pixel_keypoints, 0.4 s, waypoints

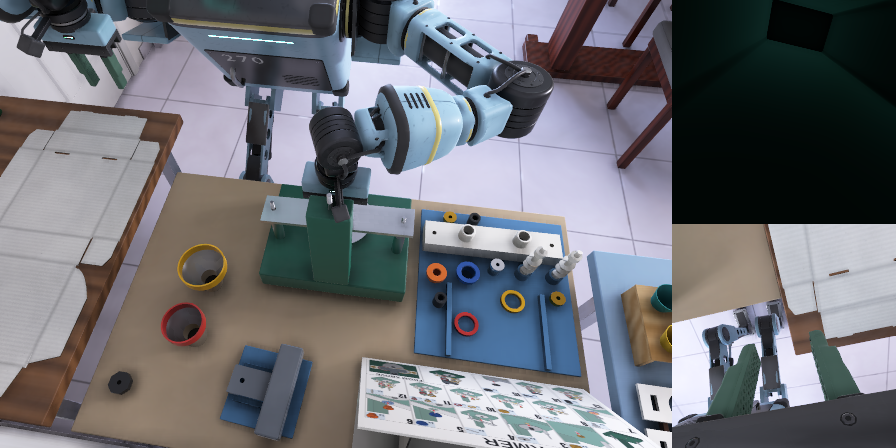R -423 -266 797, 1 50 87, -99 -12 8, 43. L 3 -20 820, 2 51 86, -99 -12 9, 19. Base. Camera 871, -1 -51 -86

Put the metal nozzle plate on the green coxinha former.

R236195500 L503427504489482502513487504
